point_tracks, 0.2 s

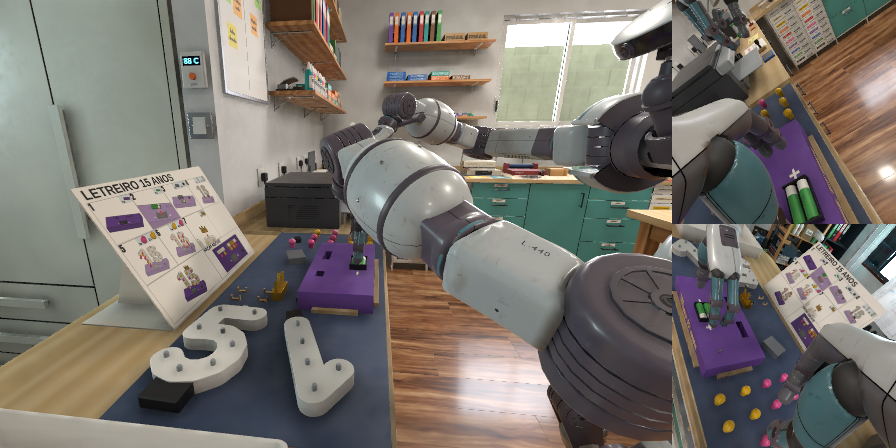R 114 -138 1006, -1 96 27, -84 14 -53, 10, tips 22 36 153, 24 80 155, 8 54 93. L 53 46 751, -1 95 31, -10 31 -95, 112, tips 22 8 153, 34 -124 155, 9 -125 155. Base. Camera 354, 0 -96 -27
0: (372.8, 139.0, 0.973)
1: (375.1, 178.3, 1.014)
2: (367.6, 179.0, 0.998)
3: (0.022, 0.036, 0.153)
4: (0.024, 0.080, 0.155)
5: (0.008, 0.054, 0.093)
10: (359.4, 192.4, 0.713)
11: (356.8, 254.3, 0.688)
12: (358.6, 233.1, 0.813)
13: (0.022, 0.008, 0.153)
14: (0.034, -0.124, 0.155)
15: (0.009, -0.125, 0.155)
base: (0.000, 0.000, 0.000)

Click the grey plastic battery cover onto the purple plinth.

0: (372.6, 139.1, 0.974)
1: (375.0, 178.4, 1.014)
2: (367.4, 179.1, 0.998)
10: (343.2, 185.4, 0.739)
11: (342.7, 243.3, 0.721)
12: (342.6, 227.2, 0.830)
13: (0.022, -0.004, 0.153)
14: (0.034, -0.114, 0.155)
15: (0.009, -0.115, 0.155)
